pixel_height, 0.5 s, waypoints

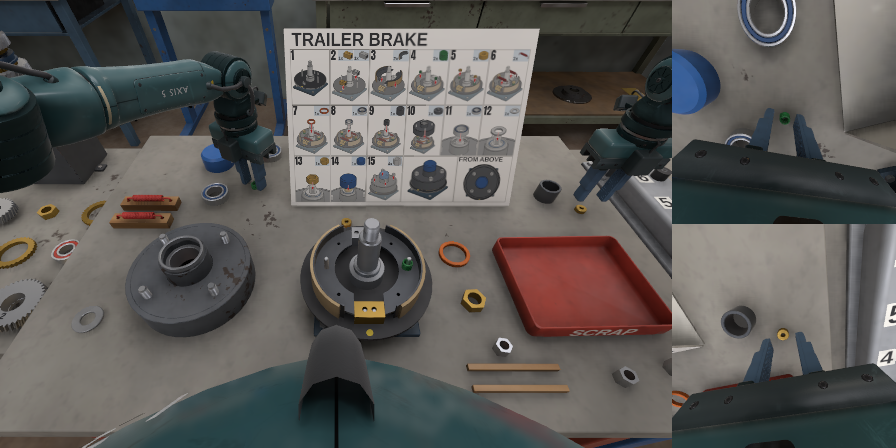R 470 408 438, -1 100 -1, 100 1 0, 33. L -166 432 503, 1 100 -1, 86 -1 -50, 29. Base. Camera 452, 0 75 66, 100 0 0

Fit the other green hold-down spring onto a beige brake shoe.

R592192044 L252179020500500500482
